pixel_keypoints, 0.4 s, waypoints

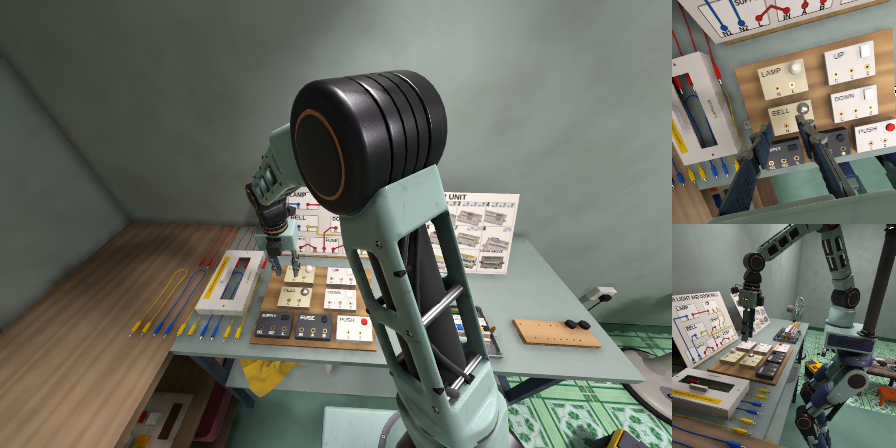R -148 136 677, 1 72 70, 100 1 -2, 41. Base. Camera 696, 0 -76 -65

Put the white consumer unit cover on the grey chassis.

R397523543401559541417560542 B500500500
